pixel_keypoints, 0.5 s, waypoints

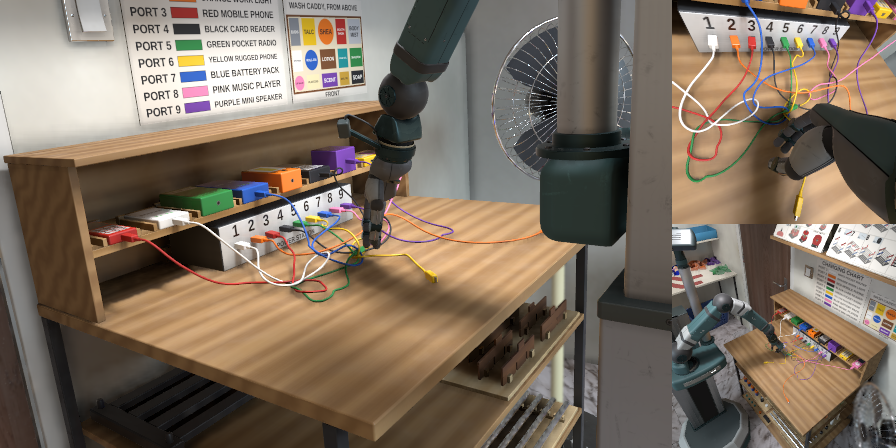R 61 23 979, -12 98 -19, -2 18 98, 17, tips 15 31 124, 24 62 125, 7 63 126. Base. Camera 1117, -8 -96 -25

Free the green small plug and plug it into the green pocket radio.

R570414544545502542555515537t500500500i500500500m499501500 B500500500
